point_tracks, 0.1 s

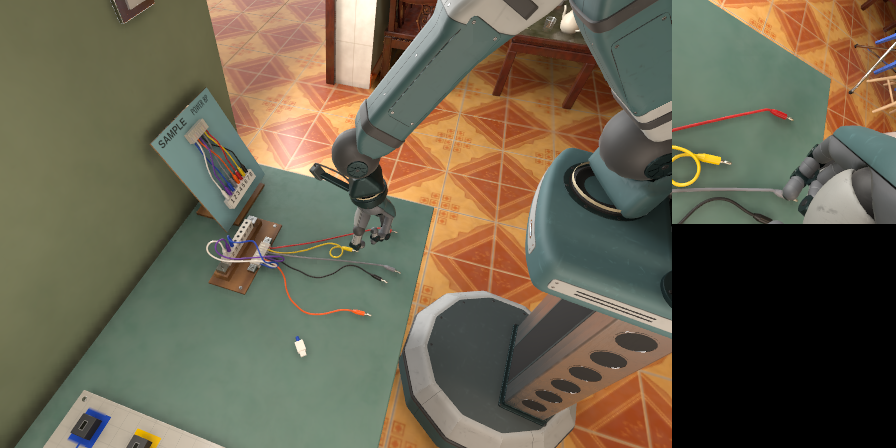R 62 47 764, -19 88 43, 71 -18 68, 12, tips 17 28 107, 17 66 108, 6 43 74. Base. Camera 704, 1 -62 -78
0: (380.8, 191.4, 0.712)
1: (360.9, 248.6, 0.753)
2: (371.4, 245.0, 0.775)
3: (0.017, 0.028, 0.107)
4: (0.017, 0.066, 0.108)
5: (0.006, 0.043, 0.074)
base: (0.000, 0.000, 0.000)

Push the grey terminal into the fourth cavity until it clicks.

0: (386.4, 198.2, 0.713)
1: (371.1, 254.0, 0.764)
2: (383.0, 249.7, 0.781)
4: (0.017, 0.065, 0.107)
5: (0.006, 0.043, 0.075)
